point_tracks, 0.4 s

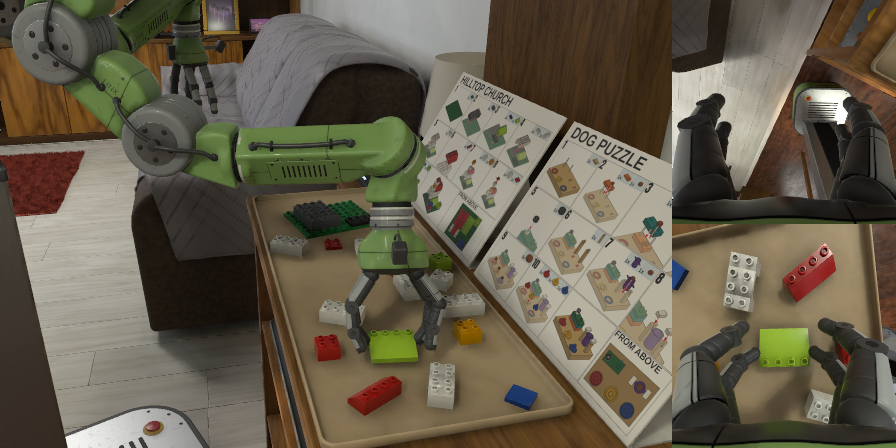R 78 155 846, 2 100 3, -100 2 -5, 76, tips 18 -46 147, 18 46 147, -18 38 147, -18 -37 146. L -332 -281 1453, 0 91 41, 56 34 -75, 126, tips 18 74 147, 18 -74 147, -18 -74 147, -18 74 147. Base. Camera 523, 0 -91 -41
0: (391.4, 249.0, 0.842)
1: (427.9, 336.4, 0.848)
2: (357.6, 338.5, 0.844)
3: (0.018, -0.046, 0.147)
4: (0.018, 0.046, 0.147)
5: (-0.018, 0.038, 0.147)
6: (-0.018, -0.037, 0.146)
10: (187.6, 49.2, 1.404)
11: (205.3, 108.4, 1.398)
12: (180.7, 96.4, 1.508)
13: (0.018, 0.074, 0.147)
14: (0.018, -0.074, 0.147)
15: (-0.018, -0.074, 0.147)
16: (-0.018, 0.074, 0.147)
base: (0.000, 0.000, 0.000)

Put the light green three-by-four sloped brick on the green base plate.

0: (379.8, 198.6, 0.904)
1: (419.5, 274.3, 0.928)
2: (361.0, 286.1, 0.894)
3: (0.018, -0.045, 0.146)
5: (-0.018, 0.024, 0.145)
6: (-0.018, -0.024, 0.144)
10: (187.4, 49.2, 1.405)
11: (205.2, 108.4, 1.398)
12: (180.6, 96.4, 1.509)
